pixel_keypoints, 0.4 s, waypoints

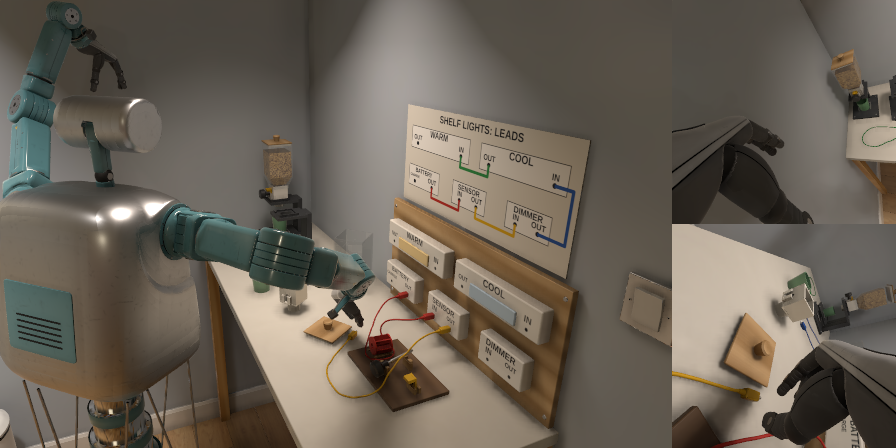R 47 236 1236, 36 78 51, -50 -30 81, 14, tips 15 27 124, 15 67 125, 6 44 74. L -689 -417 1505, 0 94 34, -34 32 -88, 96, tips 15 12 123, 21 -106 124, 4 -106 125. Base. Camera 706, 0 -94 -34

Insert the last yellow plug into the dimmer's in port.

R504593491520642510511638499t500500500i500500500m500500499 L267231500
